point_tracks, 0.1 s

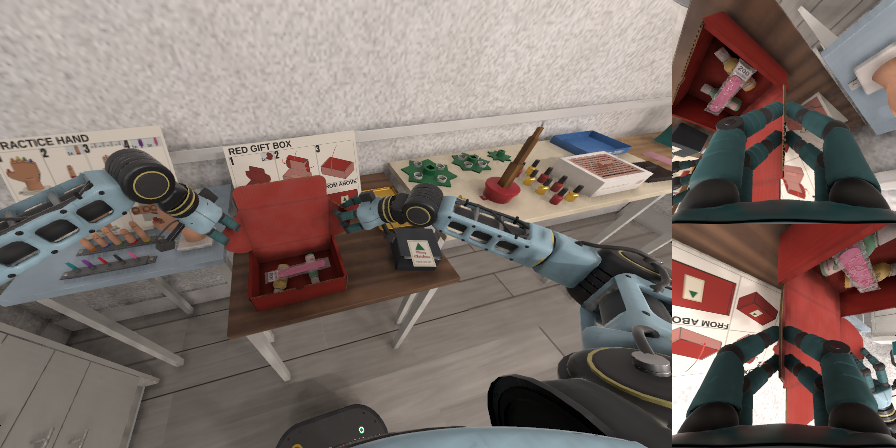R 15 -22 598, -71 7 70, -51 63 -58, 0, tips 19 -8 131, 19 5 130, -19 6 131, -19 -8 131. L -259 22 537, 17 43 89, -86 -37 34, 0, tips 19 7 130, 19 -7 130, -19 -7 130, -19 7 130. Base. Head -15 46. Camera 587, 0 -70 -72
0: (378.7, 209.7, 0.514)
1: (342.3, 212.5, 0.603)
2: (338.6, 217.1, 0.592)
3: (0.019, -0.008, 0.131)
4: (0.019, 0.005, 0.130)
5: (-0.019, 0.006, 0.131)
6: (-0.019, -0.008, 0.131)
10: (189.8, 207.6, 0.430)
11: (224.1, 230.6, 0.540)
12: (229.9, 233.8, 0.534)
13: (0.019, 0.007, 0.130)
14: (0.019, -0.007, 0.130)
15: (-0.019, -0.007, 0.130)
16: (-0.019, 0.007, 0.130)
base: (0.000, 0.000, 0.000)
head: (-0.258, 0.798)

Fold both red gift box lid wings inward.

0: (371.7, 217.6, 0.498)
1: (340.7, 215.0, 0.598)
2: (335.6, 218.9, 0.588)
3: (0.019, 0.003, 0.126)
4: (0.019, -0.008, 0.123)
5: (-0.019, -0.013, 0.121)
6: (-0.019, 0.008, 0.123)
10: (197.0, 210.2, 0.425)
11: (226.8, 231.9, 0.537)
12: (234.0, 233.9, 0.532)
13: (0.019, -0.004, 0.125)
14: (0.019, 0.009, 0.122)
15: (-0.019, 0.009, 0.122)
16: (-0.019, -0.007, 0.123)
